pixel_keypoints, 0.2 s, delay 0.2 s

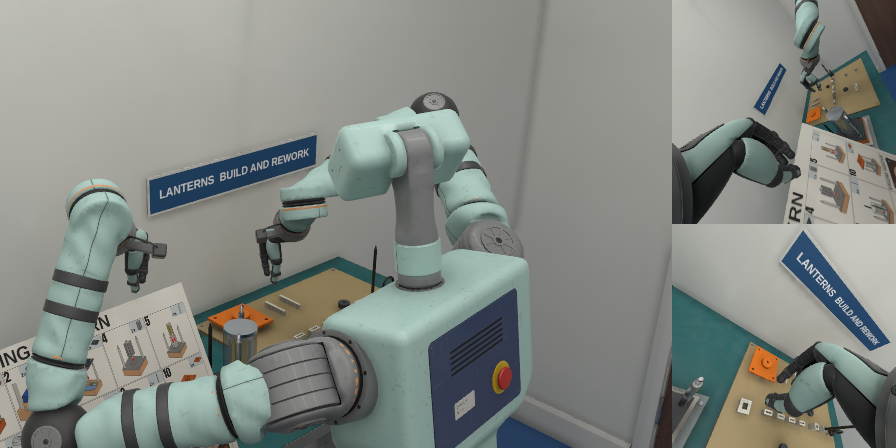R -121 91 1742, -7 92 38, -44 -37 81, 10, tips 13 23 105, 13 55 106, 6 36 62. L -295 84 1402, -4 84 54, -6 54 -84, 9, tips 13 -29 105, 18 -50 105, 4 -50 106. Base. Camera 957, 5 -92 -39

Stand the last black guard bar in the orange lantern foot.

R472459540469552537468540541t500500500i500500500m500500499 L295481500300591501303576499i500500499m500500500 B500500500
